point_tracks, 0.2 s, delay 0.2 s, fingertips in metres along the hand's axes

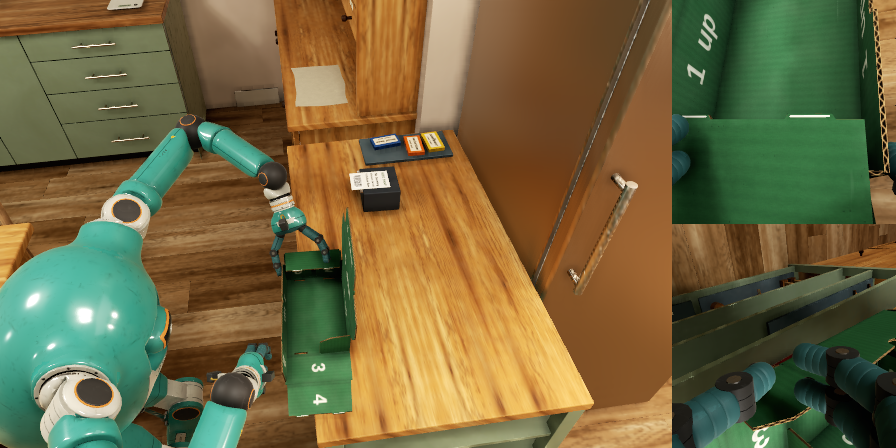R -158 302 1085, 7 6 100, -6 -100 6, 10, tips 0 -14 146, 12 13 147, -12 13 147. L -85 101 1282, 31 94 12, -94 29 15, 111, tips 0 64 145, 12 -63 147, -12 -64 146. Base. Camera 1898, -3 -71 -71
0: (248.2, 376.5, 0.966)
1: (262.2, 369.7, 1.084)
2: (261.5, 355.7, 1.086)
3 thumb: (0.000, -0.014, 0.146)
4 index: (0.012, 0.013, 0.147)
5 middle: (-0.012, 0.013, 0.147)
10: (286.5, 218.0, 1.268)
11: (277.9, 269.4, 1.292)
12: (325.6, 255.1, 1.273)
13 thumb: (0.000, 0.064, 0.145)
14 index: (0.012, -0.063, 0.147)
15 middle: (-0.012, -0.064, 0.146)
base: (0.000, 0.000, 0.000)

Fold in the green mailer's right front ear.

0: (276.1, 383.8, 0.993)
1: (285.7, 376.6, 1.112)
2: (285.1, 362.7, 1.113)
10: (287.5, 219.9, 1.274)
11: (279.8, 270.1, 1.296)
12: (322.5, 258.6, 1.281)
13 thumb: (0.000, 0.060, 0.146)
15 middle: (-0.012, -0.042, 0.149)
